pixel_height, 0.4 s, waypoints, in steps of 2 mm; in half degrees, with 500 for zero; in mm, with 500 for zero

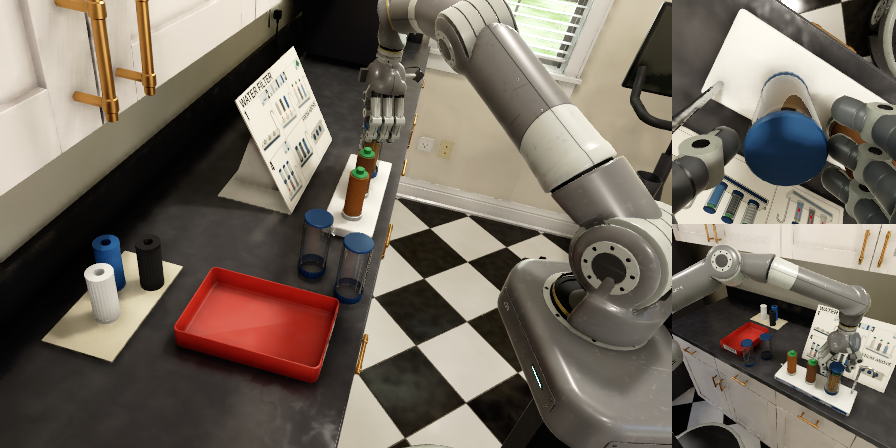R 177 556 1162, 0 100 0, 27 0 -96, 66, tips 0 -46 176, 30 43 178, 0 43 178, -30 43 178. Camera 1640, 8 60 79, 99 -14 0

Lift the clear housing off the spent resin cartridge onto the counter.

R373126542500558500492t500503500i500497500m500497500r500497500
